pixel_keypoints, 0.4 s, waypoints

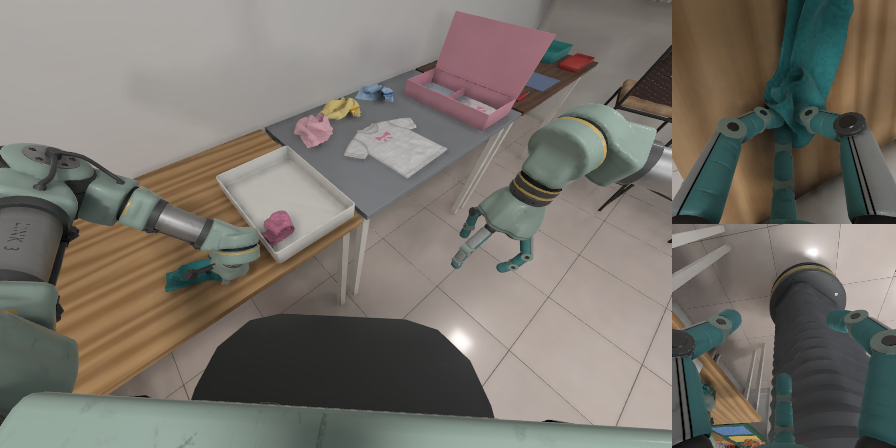R 275 57 497, -15 69 71, 1 72 -69, 89, tips 0 -53 147, 46 26 146, -46 26 147. L -304 126 700, -46 36 82, -77 -62 -16, 4, tips 0 16 147, 5 -4 145, -5 -4 146. Base. Head 3 52. Camera 1426, 0 -62 -79

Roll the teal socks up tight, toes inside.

R677476499626509503649579495t500500500i500501500m500501500 L384534483387559490392564484t500486494i487508491m514508491 B500500500
